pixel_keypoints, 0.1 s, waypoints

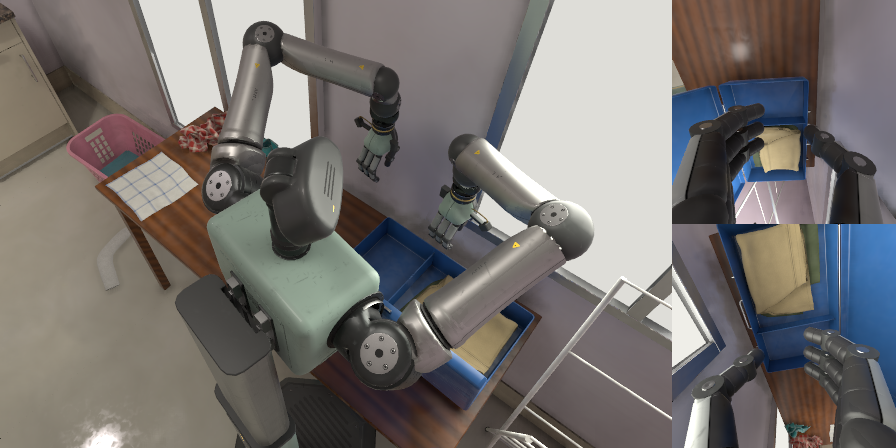R 295 21 1284, 0 60 80, -76 52 -39, 45, tips 0 -32 145, 23 31 146, 0 31 146, -23 31 146. L 122 -159 1414, 1 60 80, 77 -52 38, 46, tips 0 32 145, 23 -31 147, 0 -31 147, -23 -31 147. Base. Camera 1452, 0 -60 -80

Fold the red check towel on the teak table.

R622467500623500501604522499t500500500i500500500m500500500r500500500 L545367500549407499535422501t500500501i500499500m500500500r500500500 B497515502
